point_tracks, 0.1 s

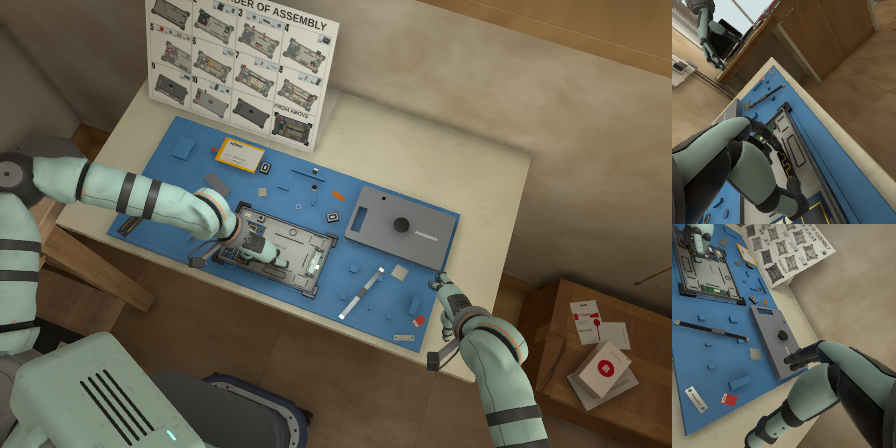R 189 155 883, -3 37 93, -15 -92 36, 81, tips 13 -10 103, 18 89 104, 3 90 105. L -146 80 1004, -4 36 93, -97 -23 5, 25, tips 13 -14 90, 14 -65 91, 6 -38 53. Base. Camera 996, 3 -36 -93
0: (456.5, 292.9, 0.772)
1: (445.6, 336.3, 0.865)
2: (433.0, 281.8, 0.901)
3: (0.013, -0.010, 0.103)
4: (0.018, 0.089, 0.104)
5: (0.003, 0.090, 0.105)
10: (257.8, 242.9, 0.892)
11: (253.5, 259.3, 1.005)
12: (274.6, 264.4, 1.003)
13: (0.013, -0.014, 0.090)
14: (0.014, -0.065, 0.091)
15: (0.006, -0.038, 0.053)
base: (0.000, 0.000, 0.000)

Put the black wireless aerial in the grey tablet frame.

0: (456.6, 293.1, 0.772)
1: (445.7, 336.5, 0.865)
2: (433.1, 281.9, 0.901)
10: (265.6, 249.5, 0.889)
11: (264.8, 265.4, 1.002)
12: (278.0, 270.2, 1.000)
13: (0.013, -0.018, 0.089)
14: (0.014, -0.060, 0.090)
